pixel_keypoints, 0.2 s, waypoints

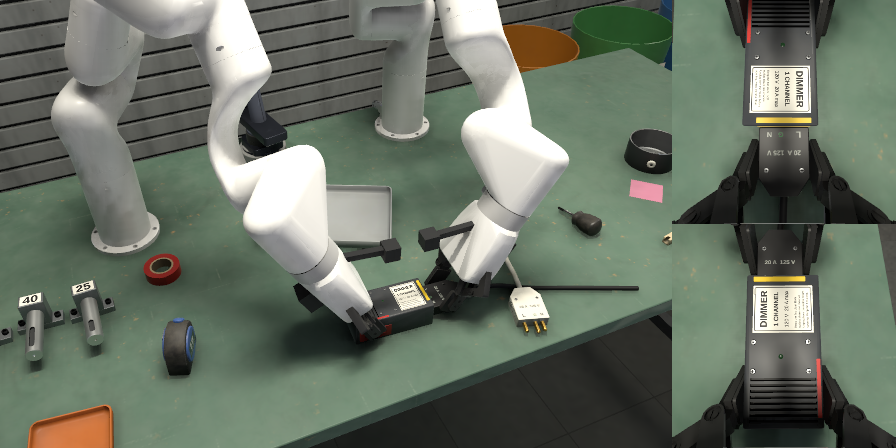R 44 136 982, 49 56 67, 30 61 -73, 66. L 178 103 1017, -45 77 45, -31 -61 73, 49. Camera 774, -3 -76 -64

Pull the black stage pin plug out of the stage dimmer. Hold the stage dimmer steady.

R486573501516610495531657506 L658507502611575497626609508
